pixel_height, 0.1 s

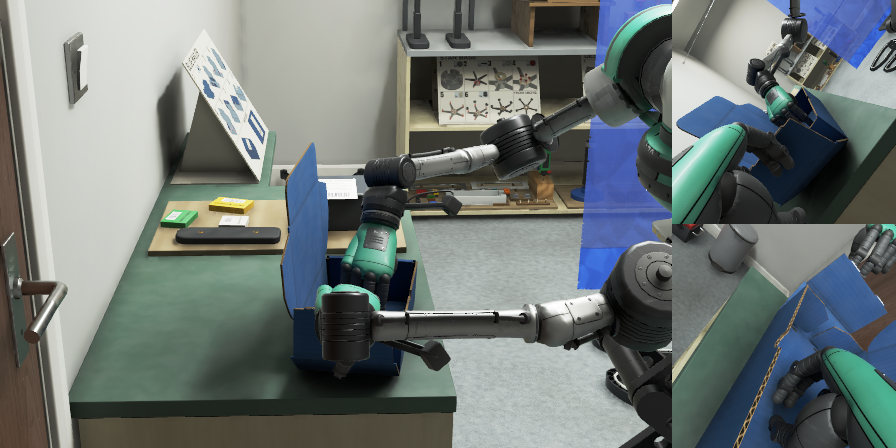R 49 666 1393, -14 99 1, -16 -2 -99, 12, tips 15 36 122, 23 60 123, 6 66 125, -10 41 65, -22 40 59. L 9 590 1136, -20 85 49, -25 44 -86, 40, tips 15 -20 124, 24 -74 125, 7 -75 125, -10 -41 61, -22 -39 57. Base. Camera 682, 0 35 94, 100 1 0

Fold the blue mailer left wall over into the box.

R371325000503500499510t500492502i501505503m500500500r500500499l500500500 L345363068509503498504t500502500i499498500m500498500r500500504l500500502 B500500500
